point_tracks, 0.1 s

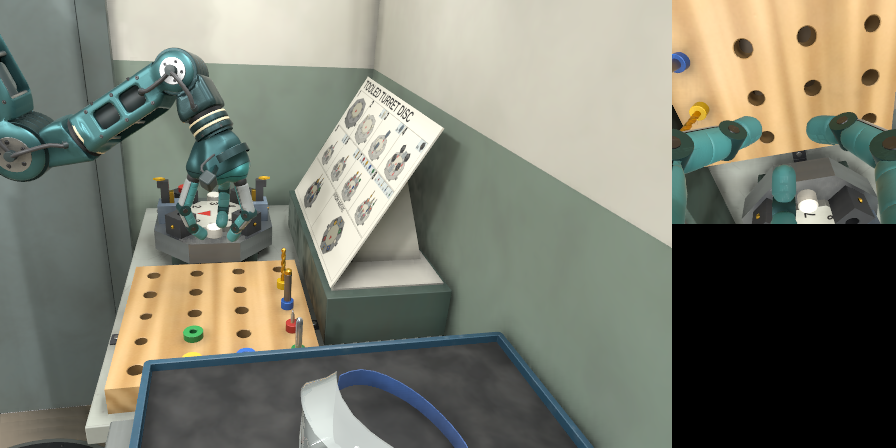R -188 6 849, -11 88 46, -87 -30 38, 38, tips 0 -27 152, 24 14 152, -24 14 152. Base. Camera 1387, 6 -91 -42
0: (218.4, 156.5, 0.794)
1: (232.2, 232.1, 0.838)
2: (203.9, 221.1, 0.860)
3: (0.000, -0.027, 0.152)
4: (0.024, 0.014, 0.152)
5: (-0.024, 0.014, 0.152)
base: (0.000, 0.000, 0.000)

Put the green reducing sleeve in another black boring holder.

0: (207.7, 176.3, 0.747)
1: (223.7, 256.1, 0.788)
2: (194.5, 244.2, 0.812)
3: (0.000, -0.026, 0.152)
4: (0.023, 0.013, 0.152)
5: (-0.023, 0.014, 0.152)
